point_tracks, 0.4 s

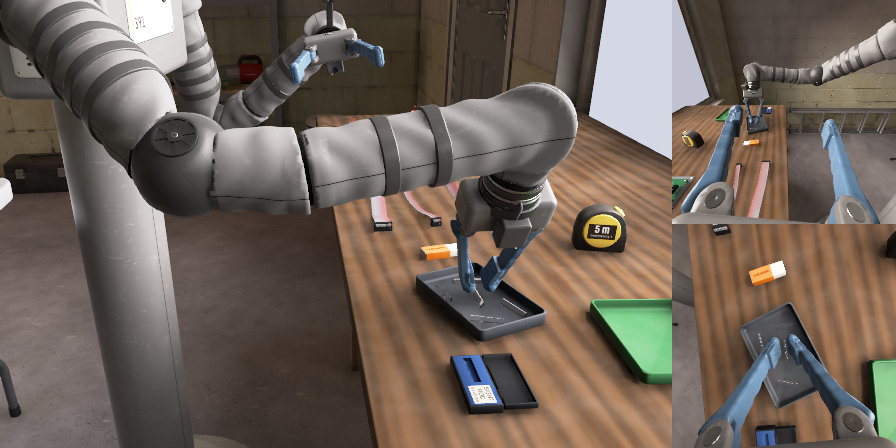R 183 68 793, -3 65 76, 100 -5 8, 11. L 1 -263 1023, 8 46 -88, -98 19 2, 124. Camera 415, -1 -92 -40
0: (499.5, 214.2, 0.702)
1: (466.0, 277.0, 0.791)
2: (489.4, 275.6, 0.794)
10: (330.6, 48.5, 1.129)
11: (292.9, 72.4, 1.024)
12: (378.5, 55.2, 1.022)

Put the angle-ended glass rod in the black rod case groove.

0: (498.4, 223.9, 0.706)
1: (465.4, 285.2, 0.796)
2: (488.6, 283.8, 0.799)
